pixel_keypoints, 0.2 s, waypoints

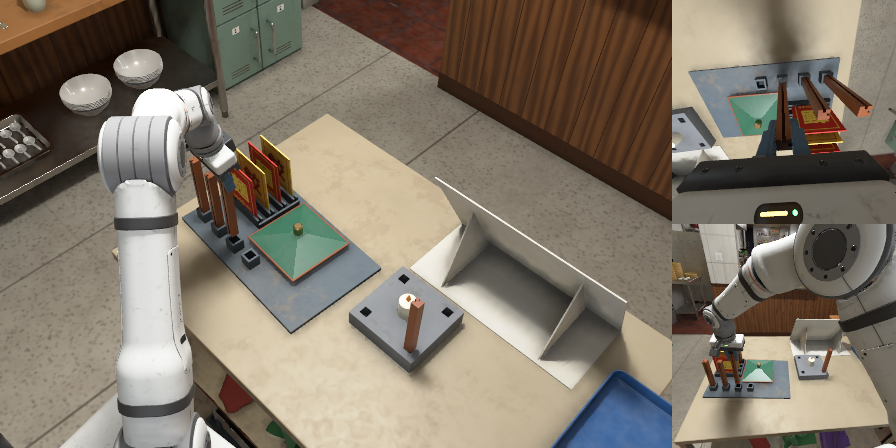R -226 -87 1372, 14 54 83, -66 -58 49, 17. Base. Camera 1207, 1 -65 -76

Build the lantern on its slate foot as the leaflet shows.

R377383496398442500392434494 B500500500
